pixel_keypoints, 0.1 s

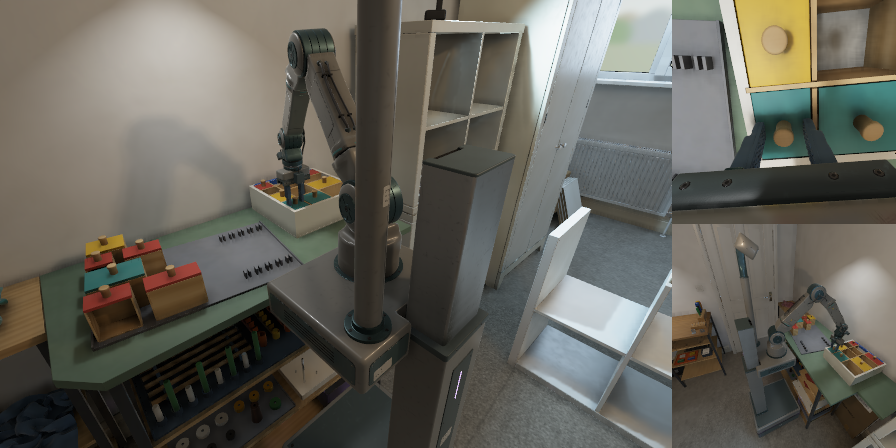R -147 -87 1213, 1 88 48, 76 -32 57, 42. Base. Camera 617, -2 -88 -48

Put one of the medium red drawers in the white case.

R456413498 B500500500
